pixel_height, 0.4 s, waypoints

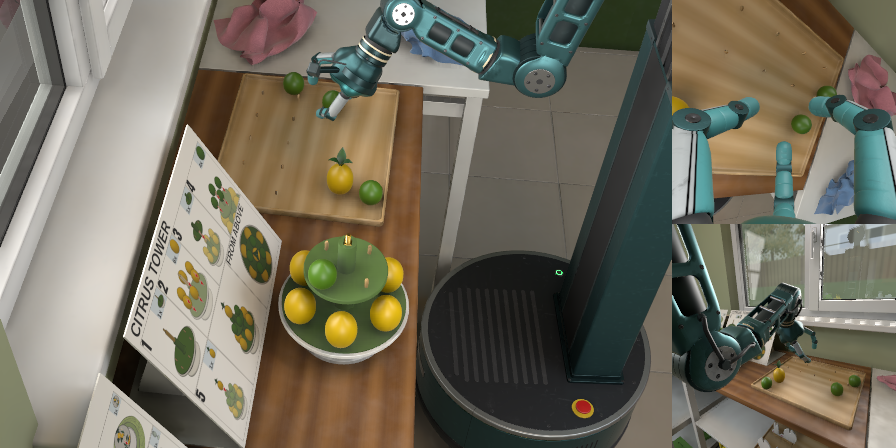R 27 1177 1402, -44 82 37, 23 -29 93, 58, tips 0 -37 152, 32 19 152, -32 19 153. Base. Camera 1320, 3 74 68, 100 -4 0

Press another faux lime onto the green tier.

R334077089505528506501t500500500i500500500m500501500 B500500500
